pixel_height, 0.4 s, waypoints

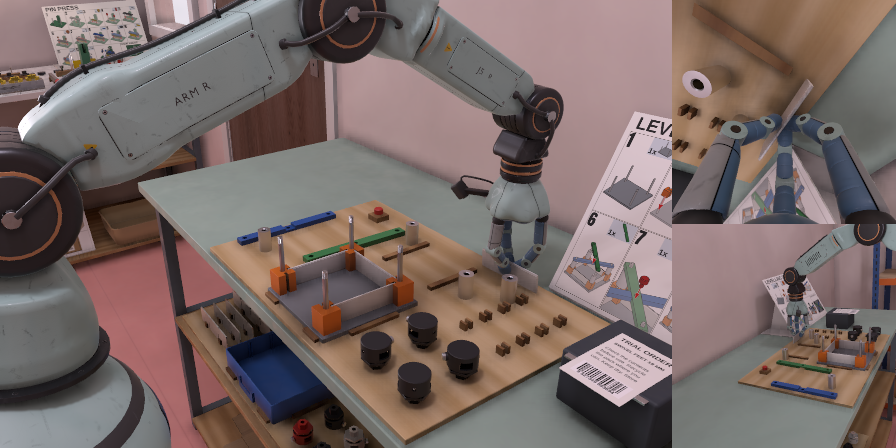R 265 477 850, 0 100 1, 83 -1 56, 2, tips 0 -11 147, 7 5 146, -6 5 146. Base. Camera 517, -1 42 91, 100 3 0

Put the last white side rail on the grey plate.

R491236093500501500498t500507496i494495496m507494495
